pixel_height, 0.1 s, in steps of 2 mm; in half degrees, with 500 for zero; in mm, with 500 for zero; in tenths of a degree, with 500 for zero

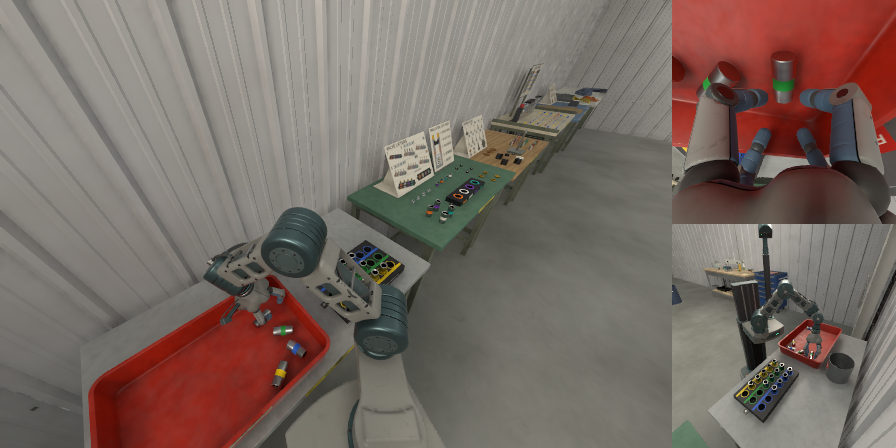R -237 699 430, 16 95 26, -24 -22 95, 63, tips 0 -41 157, 41 0 157, 0 41 157, -41 0 157. Base. Camera 1561, 0 63 78, 100 0 0

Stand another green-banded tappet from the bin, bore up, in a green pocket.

R267306423500501499501t500501500i500500500r500500500 B500500500
